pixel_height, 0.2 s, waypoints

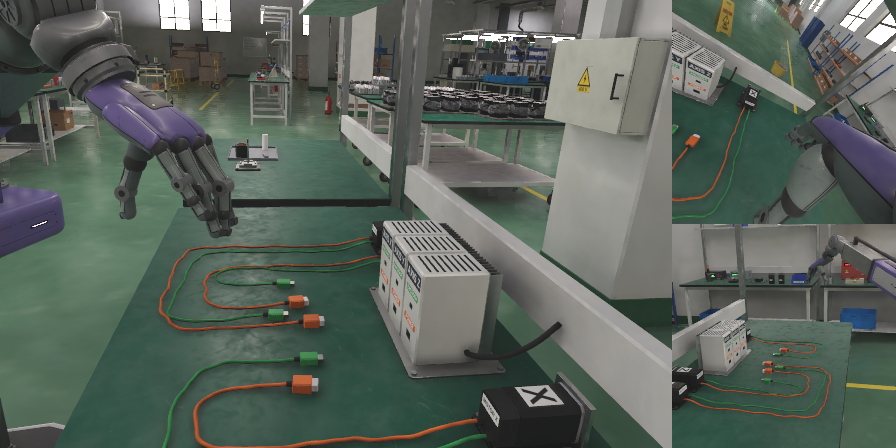R -157 160 483, 0 100 0, 97 0 -25, 93, tips 15 -10 122, 21 103 119, 4 105 123, -13 105 119, -28 101 98. Base. Camera 499, 1 32 95, 100 -4 0

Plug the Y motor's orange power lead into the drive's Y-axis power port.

Ri498500500m500484501r500487503l500496502 B500500500
